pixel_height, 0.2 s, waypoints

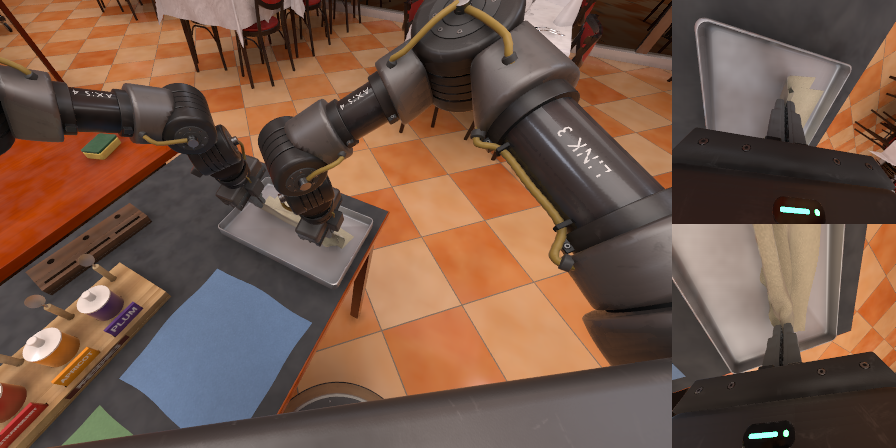R -19 517 373, 14 95 27, 41 -30 86, 2. L -193 519 466, 14 95 26, 41 -30 86, 2. Base. Head -7 53. Camera 586, 0 80 61, 100 0 0

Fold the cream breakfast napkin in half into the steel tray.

R325237057502500499501 L256206057502500499501
